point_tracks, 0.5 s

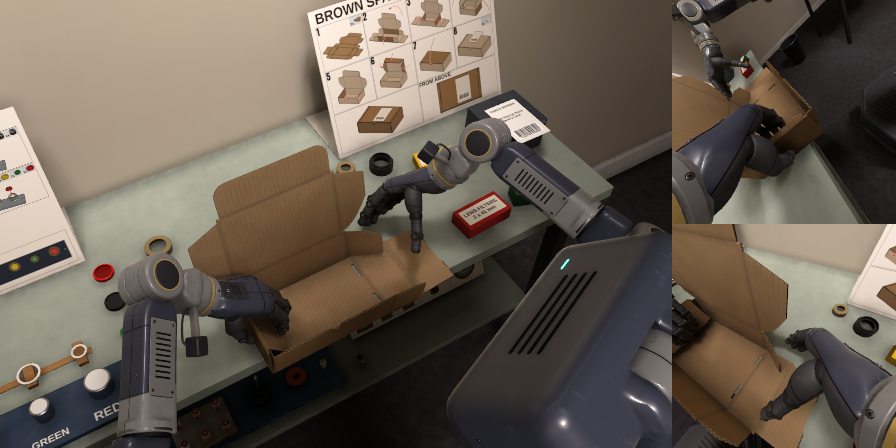R 94 16 1167, -28 93 25, -68 -37 63, 96, tips 15 -15 122, 21 109 122, 4 109 124, -12 110 120, -28 107 100. L -124 179 1075, 8 63 77, -92 35 -18, 34, tips 16 -32 123, 22 -82 125, 3 -80 125, -12 -76 121, -27 -77 109. Base. Camera 1758, -2 -65 -76
0: (408.9, 167.6, 1.137)
1: (413.0, 245.2, 1.130)
2: (364.8, 220.2, 1.204)
3: (0.015, -0.015, 0.122)
4: (0.021, 0.109, 0.122)
5: (0.004, 0.109, 0.124)
6: (-0.012, 0.110, 0.120)
7: (-0.028, 0.107, 0.100)
10: (244.4, 293.0, 0.982)
11: (242.6, 339.8, 1.070)
12: (273.9, 327.2, 1.080)
13: (0.016, -0.032, 0.123)
14: (0.022, -0.082, 0.125)
15: (0.003, -0.080, 0.125)
16: (-0.012, -0.076, 0.121)
17: (-0.027, -0.077, 0.109)
base: (0.000, 0.000, 0.000)

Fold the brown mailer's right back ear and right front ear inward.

0: (451.4, 181.3, 1.121)
1: (438.2, 259.1, 1.116)
2: (396.2, 223.7, 1.193)
3: (0.015, -0.018, 0.120)
4: (0.021, 0.112, 0.120)
5: (0.004, 0.112, 0.122)
6: (-0.012, 0.113, 0.118)
7: (-0.028, 0.110, 0.098)
10: (244.8, 293.1, 0.982)
11: (246.9, 338.3, 1.071)
12: (269.5, 329.3, 1.079)
13: (0.021, -0.064, 0.108)
14: (0.021, -0.061, 0.121)
15: (0.004, -0.070, 0.123)
16: (-0.012, -0.073, 0.121)
17: (-0.027, -0.076, 0.109)
